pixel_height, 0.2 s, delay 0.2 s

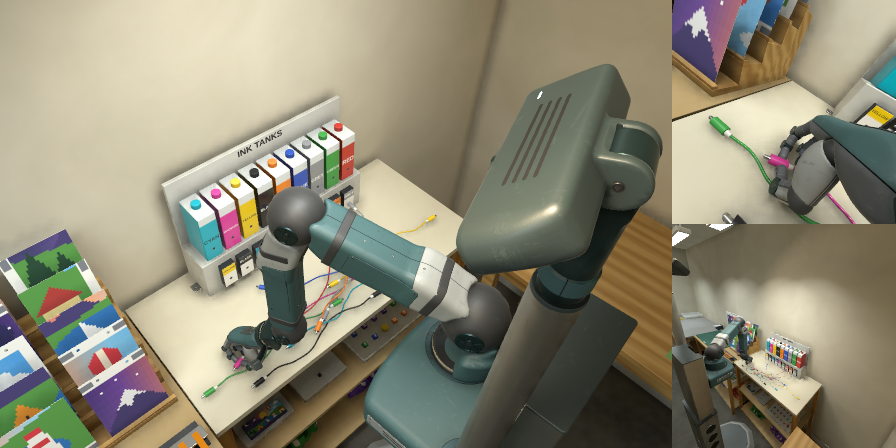R -224 1201 646, -17 97 -20, -77 0 63, 0, tips 17 34 106, 22 55 109, 7 44 65. Base. Camera 1197, 0 74 68, 100 -1 0

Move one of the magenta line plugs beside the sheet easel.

R239361000500500500499t501505497i499490495m500501498 B500500500
